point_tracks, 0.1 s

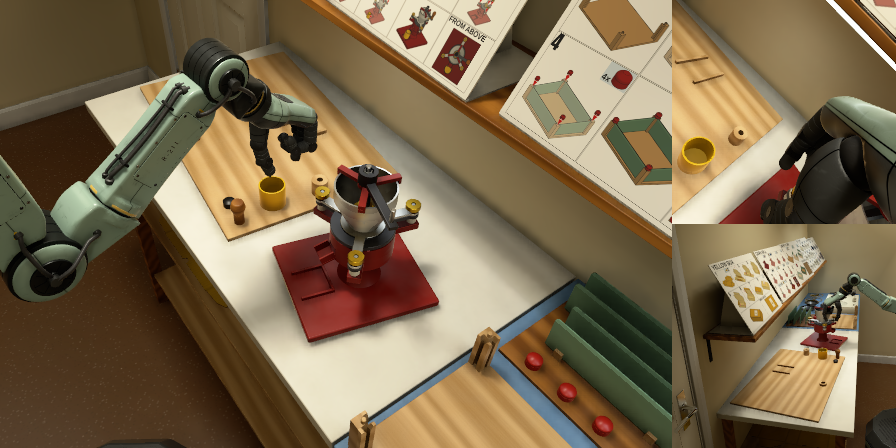R -94 -113 1039, -2 72 70, 71 -48 51, 23, tips 20 27 148, 20 86 150, 8 53 87, -13 48 79. Base. Camera 885, 3 -70 -71
0: (278.5, 99.7, 0.955)
1: (272.2, 163.9, 1.028)
2: (291.0, 153.4, 1.050)
3: (0.020, 0.027, 0.148)
4: (0.020, 0.086, 0.150)
5: (0.008, 0.053, 0.087)
6: (-0.013, 0.048, 0.079)
base: (0.000, 0.000, 0.000)

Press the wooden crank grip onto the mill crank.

0: (260.8, 112.3, 0.993)
1: (255.0, 172.6, 1.067)
2: (274.5, 163.1, 1.087)
5: (0.008, 0.053, 0.088)
